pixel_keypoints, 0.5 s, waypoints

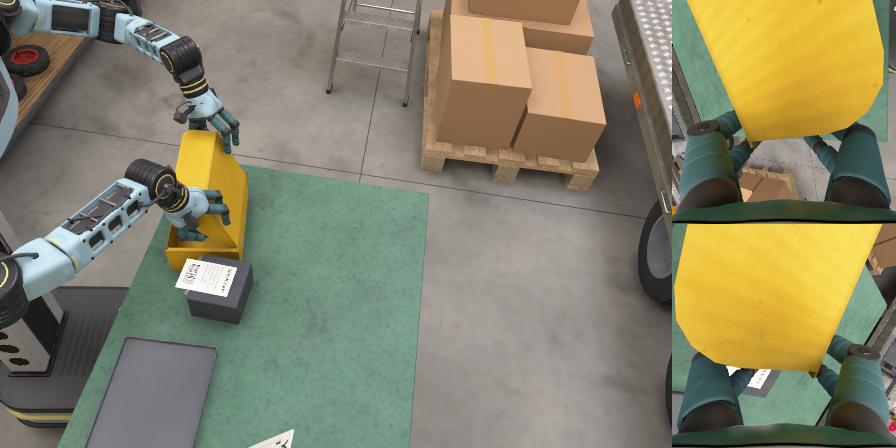R -268 -4 1215, 27 33 91, 85 -53 -6, 47, tips 19 -31 131, 19 33 131, -19 32 131, -19 -32 132. L -274 -187 1358, 28 80 53, -86 -3 50, 48, tips 19 31 131, 19 -33 131, -19 -32 131, -19 32 131. Base. Camera 1135, 6 -62 -78

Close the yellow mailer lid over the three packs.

R314491533352524524369494513t500500500i500498500m500500500r500500500 L338338530366400521379391514t500500500i500504500m500500500r500500500 B500500500
